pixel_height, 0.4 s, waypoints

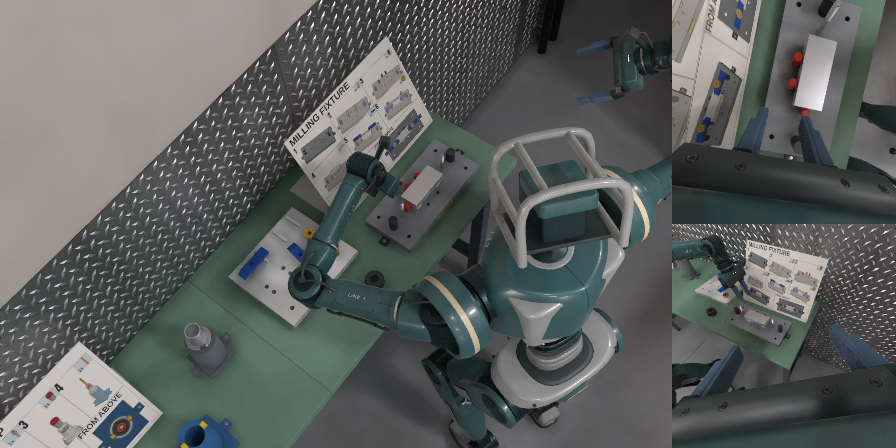R 407 1320 1080, -83 52 19, 10 -21 97, 110. L -46 1592 990, 25 92 30, 77 0 -63, 40. Base. Camera 1721, -10 87 48, 99 11 0

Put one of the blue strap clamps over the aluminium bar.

R583075401 L335210118502500498500 B500500500
